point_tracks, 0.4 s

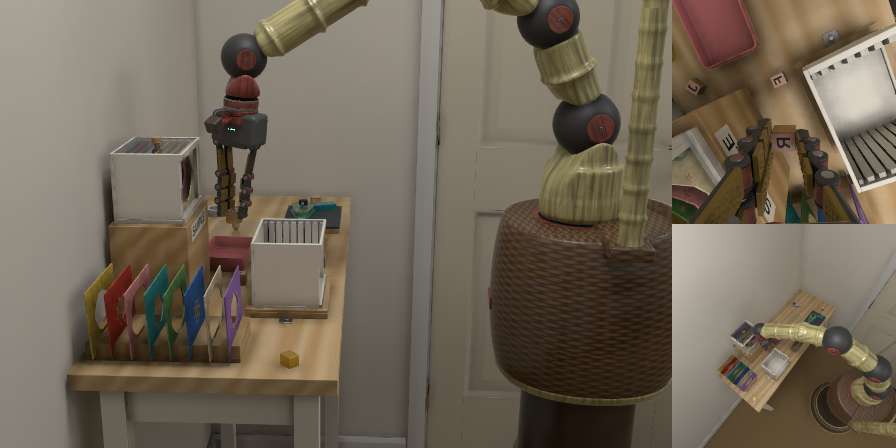R -190 -34 1577, -10 95 30, 90 22 -39, 23. Camera 594, 1 -96 -29
0: (237.5, 142.4, 1.541)
1: (223.8, 202.6, 1.586)
2: (243.5, 207.4, 1.569)

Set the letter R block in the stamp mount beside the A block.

0: (264.7, 132.5, 1.635)
1: (252.5, 190.7, 1.674)
2: (269.8, 193.6, 1.664)
